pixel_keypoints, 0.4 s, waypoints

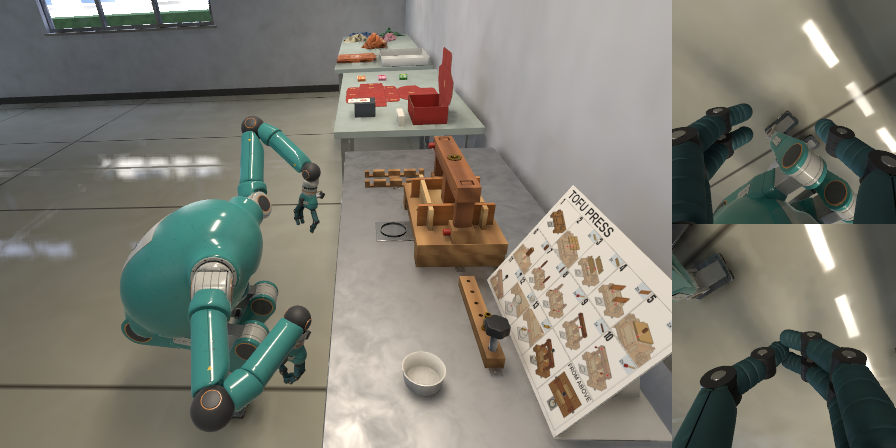R -144 448 1231, -18 83 52, 87 38 -32, 0, tips 0 -4 145, 12 5 146, -12 5 146. L -121 4 1688, -12 85 51, 67 45 -59, 56, tips 0 37 146, 12 -36 147, -12 -36 146. Base. Camera 1418, -5 -86 -51

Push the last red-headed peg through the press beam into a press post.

R478718565472753562478757563t500501500i500498499m500498499 L472461500476507498463493502t500501500i500500500m500500500 B500500500
